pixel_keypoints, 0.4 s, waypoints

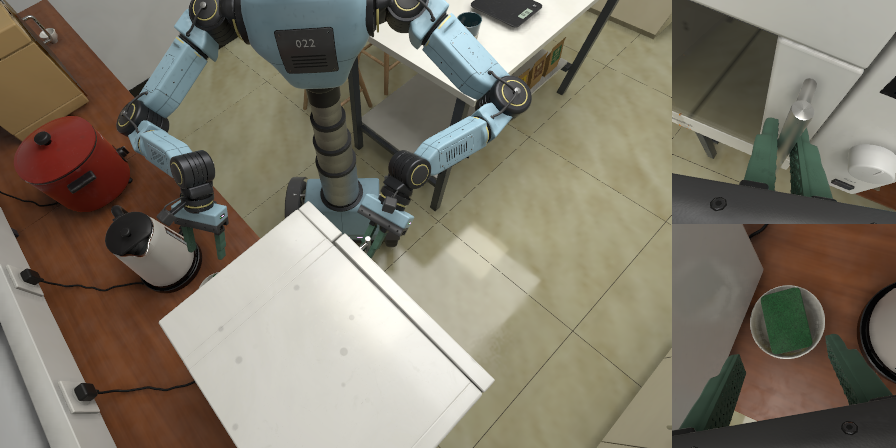R -309 62 875, -5 84 53, -95 -20 22, 70. L 70 63 843, -42 87 25, -80 -49 35, 12. Camera 969, -11 -45 -89

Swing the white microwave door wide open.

R363471500 L570454512543520506551527511
